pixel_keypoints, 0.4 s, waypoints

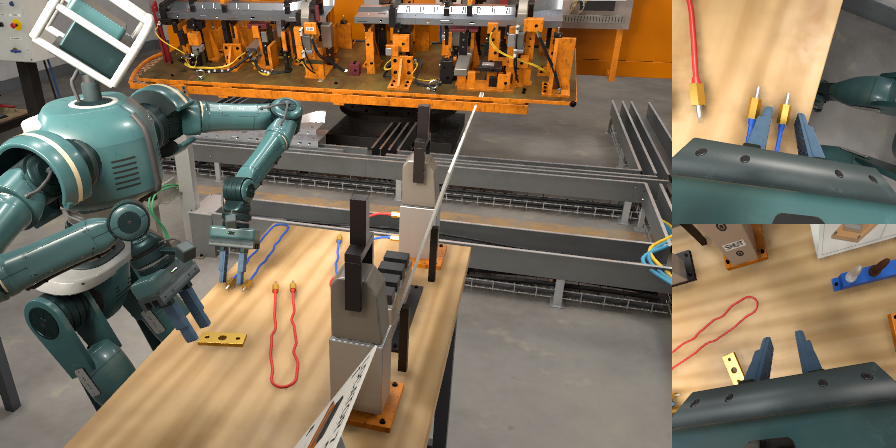R -233 172 1015, 44 86 26, -30 41 -86, 32. L -246 128 1435, -8 100 -2, -97 -8 21, 32. Base. Camera 739, -2 -90 -43

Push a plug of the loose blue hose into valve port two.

R323562500 L400505500392580498400581502 B500500500
